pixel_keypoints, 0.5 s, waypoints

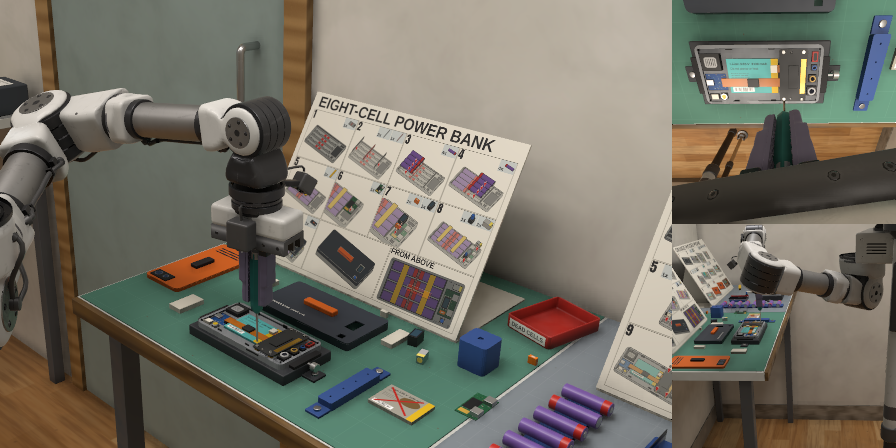R -102 90 1111, -3 93 38, 87 21 -45, 14. Base. Camera 1466, 3 -92 -38

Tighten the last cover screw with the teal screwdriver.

R424471494416602484431598505 B499500500
